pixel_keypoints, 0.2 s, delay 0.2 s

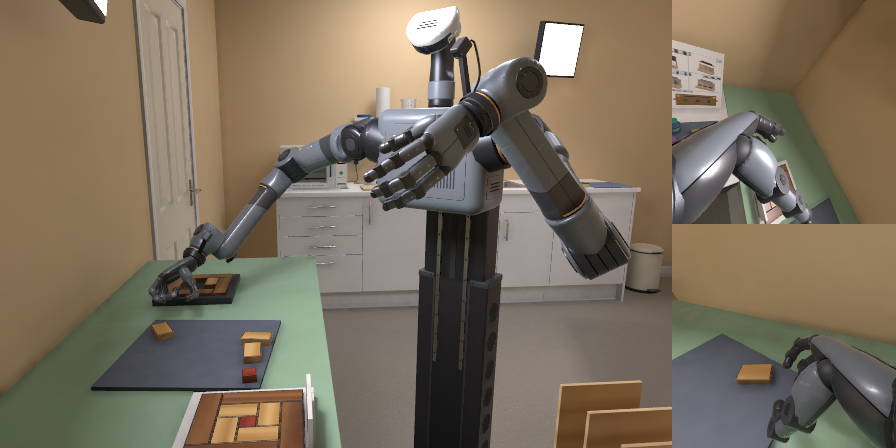R -425 210 1277, 23 87 -43, -95 11 -30, 29, tips 17 15 108, 27 77 109, 6 44 75, -13 40 67. L 66 -85 681, -83 36 42, 19 -53 83, 96, tips 17 13 122, 29 -106 123, 6 -107 125, -18 -107 121. Base. Camera 524, 0 -98 -20

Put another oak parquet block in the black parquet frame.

R326567434340633455323639454t500500500i500500500m500500500r500500500 L625353500550385500540437500 B500500500
